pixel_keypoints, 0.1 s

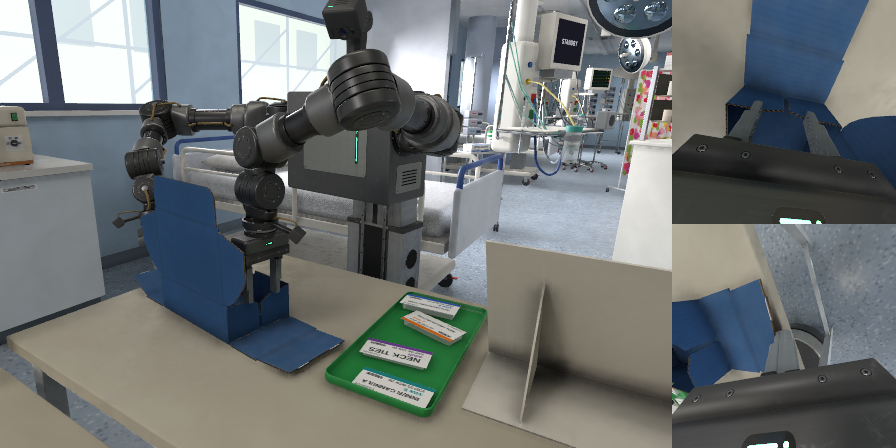R -462 119 1171, 17 98 -9, -71 19 68, 0. L -149 135 901, -2 96 26, -65 19 -74, 59. Base. Camera 459, 2 -96 -27

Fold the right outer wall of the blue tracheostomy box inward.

R319484490331548472321555496 L424519500409613499441594503 B500500500
